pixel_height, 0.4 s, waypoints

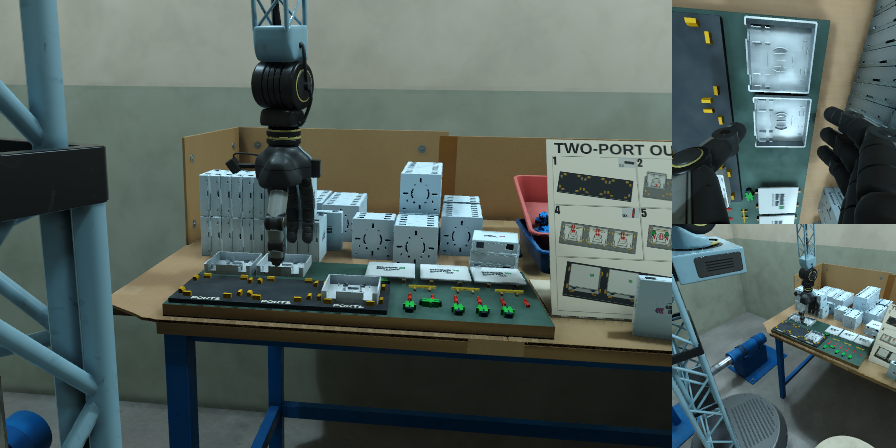R -89 265 1068, 0 100 6, 13 -6 99, 101, tips 0 -64 176, 30 61 179, 0 61 178, -30 61 178. Base. Camera 339, 0 21 98, 100 -1 0

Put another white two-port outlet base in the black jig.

R283255045501500500501t500499500r500500500 B500500500
